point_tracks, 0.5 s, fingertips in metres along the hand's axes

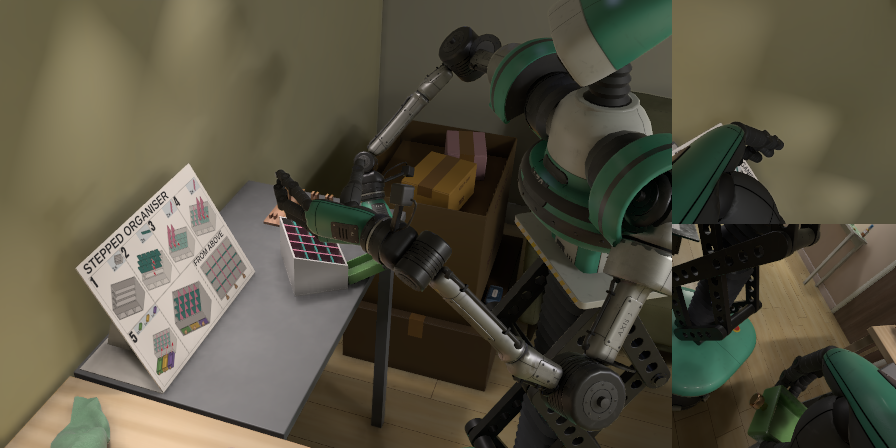R 112 76 1875, -4 84 53, 35 51 -78, 45, tips 14 15 124, 24 75 125, 6 75 125, -10 42 56, -22 42 51. L -22 -76 1182, -17 -68 71, 98 -18 6, 96, tips 15 12 123, 21 -106 124, 4 -106 125, -13 -107 122, -28 -104 102. Base. Camera 1920, 1 -84 -55
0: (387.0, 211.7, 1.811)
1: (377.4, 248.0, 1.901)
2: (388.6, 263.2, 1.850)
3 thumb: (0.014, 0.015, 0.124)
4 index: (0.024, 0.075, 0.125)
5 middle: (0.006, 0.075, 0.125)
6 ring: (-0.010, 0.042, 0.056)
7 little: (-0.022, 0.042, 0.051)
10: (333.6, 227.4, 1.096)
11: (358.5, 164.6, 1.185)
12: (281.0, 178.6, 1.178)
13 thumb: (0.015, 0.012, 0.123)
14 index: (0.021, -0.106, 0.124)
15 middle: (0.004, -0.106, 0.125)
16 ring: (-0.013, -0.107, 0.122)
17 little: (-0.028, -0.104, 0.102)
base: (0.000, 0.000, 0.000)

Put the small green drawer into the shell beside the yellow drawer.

0: (390.9, 218.5, 1.820)
1: (376.3, 256.5, 1.899)
2: (384.1, 268.5, 1.859)
3 thumb: (0.016, 0.039, 0.119)
4 index: (0.023, 0.063, 0.123)
5 middle: (0.006, 0.063, 0.122)
6 ring: (-0.011, 0.042, 0.056)
7 little: (-0.021, 0.041, 0.051)
10: (333.6, 227.4, 1.096)
11: (358.5, 164.6, 1.185)
12: (281.0, 178.5, 1.178)
